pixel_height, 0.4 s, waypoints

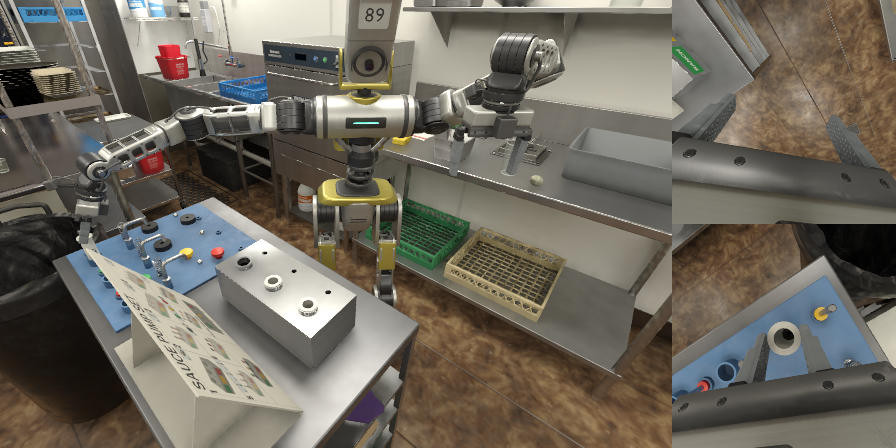R -708 535 747, -38 91 -20, -47 0 88, 37. L 301 273 618, 0 100 0, 100 0 5, 110. Base. Camera 646, 0 55 83, 100 0 0

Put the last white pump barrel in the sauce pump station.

R078222152500500500490 B500500500
